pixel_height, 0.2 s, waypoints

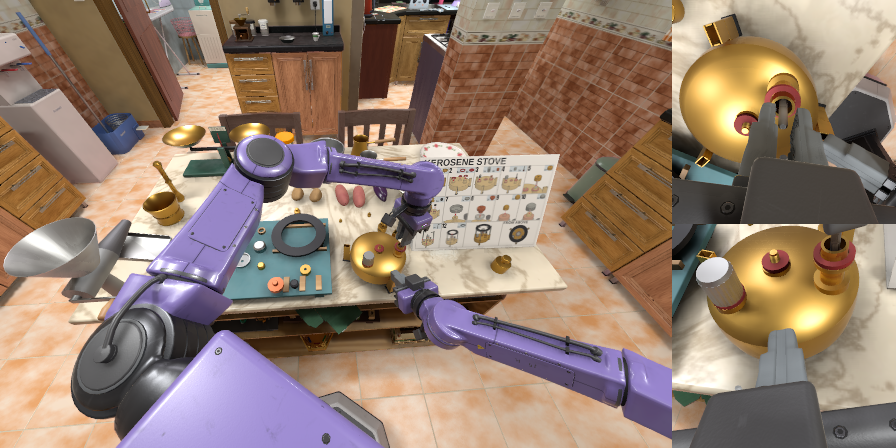R 166 607 335, -27 53 80, 95 -1 33, 0. L 192 547 423, 0 100 0, 41 0 -91, 15. Base. Head 31 49. Camera 701, 0 75 66, 100 0 0

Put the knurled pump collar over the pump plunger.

R394276090499500500500 L399230188500495500504 B500500500 E499500
